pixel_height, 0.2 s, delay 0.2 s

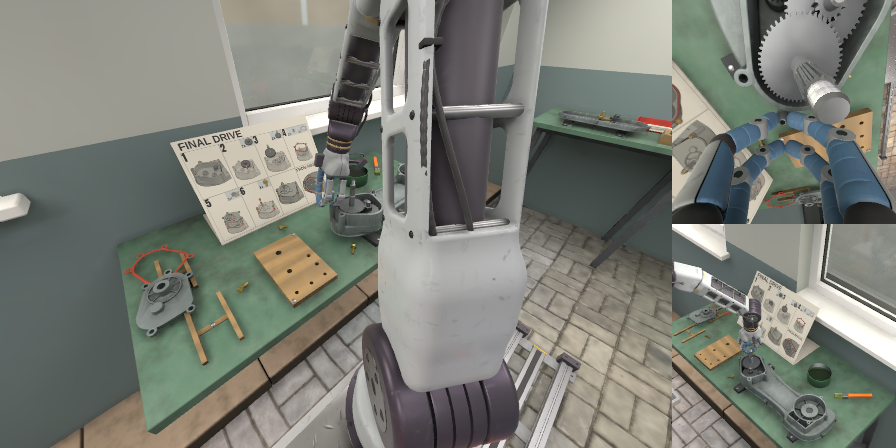R -27 373 546, -20 98 -8, 35 0 -94, 7, tips 19 -12 147, 18 11 146, -18 8 146, -18 -7 146. Base. Head -39 40. Camera 490, 0 64 77, 100 0 0

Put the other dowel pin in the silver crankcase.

R326200115500500500516t500493500i500509500m500507500r500490500 B500500500
